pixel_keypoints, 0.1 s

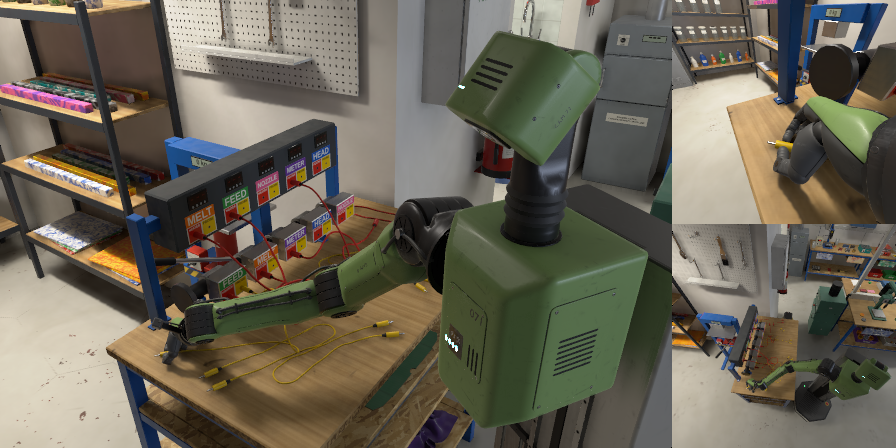R -391 304 1276, -47 81 35, -15 -46 87, 3, tips 18 33 107, 18 57 108, 6 45 63, -10 43 56. Base. Camera 855, -3 -88 -47

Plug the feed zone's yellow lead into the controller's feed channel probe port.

R350637501330702498331689503t500495500i499504500m500500500r500499501 B500500500
